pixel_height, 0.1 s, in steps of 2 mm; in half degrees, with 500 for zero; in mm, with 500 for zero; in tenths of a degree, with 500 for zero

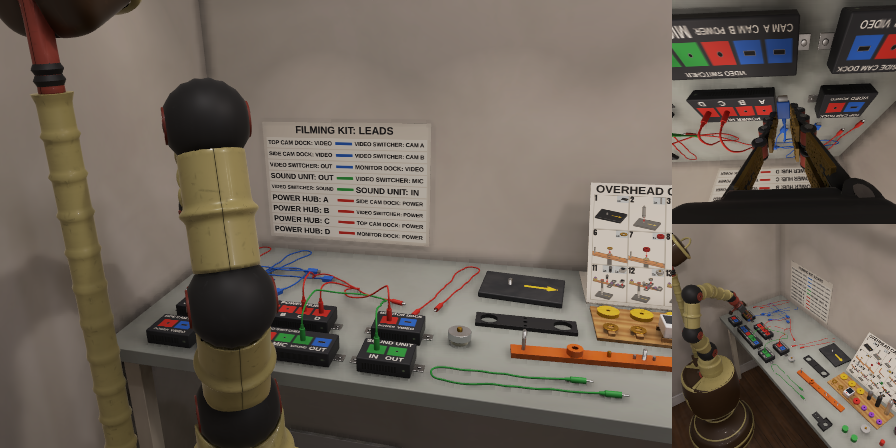R -238 565 1195, 13 87 47, -96 0 28, 19. Base. Camera 1489, -1 33 94, 100 4 0

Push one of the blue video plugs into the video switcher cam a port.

R241291458500500500494 B500500500
